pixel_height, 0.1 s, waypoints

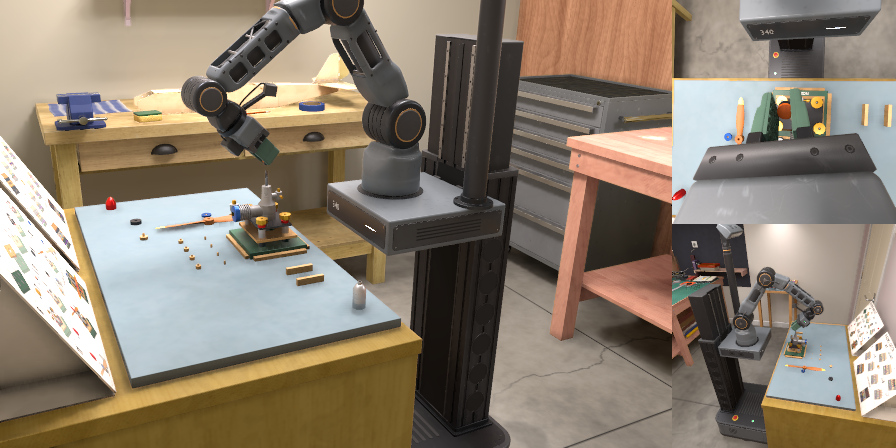R -138 336 1337, 59 69 42, 58 0 -81, 18. Base. Camera 550, 1 34 94, 100 -2 0

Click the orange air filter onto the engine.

R264165179502500498482 B500500500
